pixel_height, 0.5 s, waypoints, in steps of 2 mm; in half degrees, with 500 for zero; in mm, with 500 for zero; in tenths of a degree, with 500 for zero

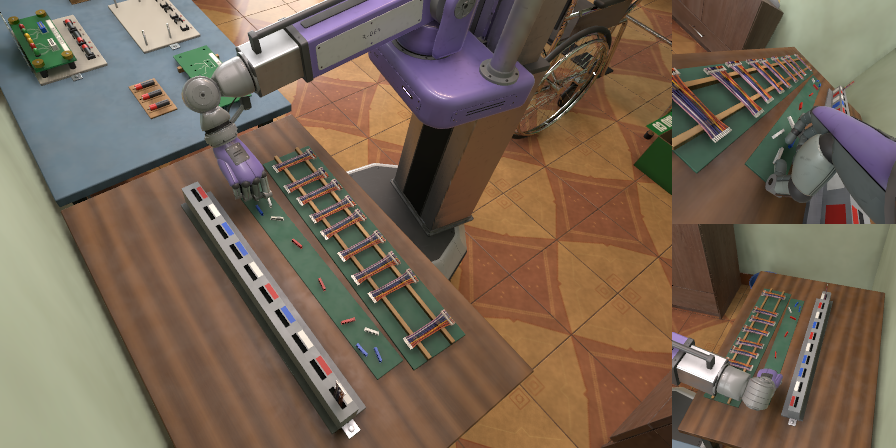R -123 777 628, 3 100 -3, 68 -4 -73, 11, tips 18 26 104, 17 69 105, 6 36 86, -8 31 78, -18 32 70. Base. Camera 1593, 6 81 58, 100 -7 0

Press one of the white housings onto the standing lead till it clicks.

R253196402500500500499i500500500m500500500r500500500l500500500 B500500500
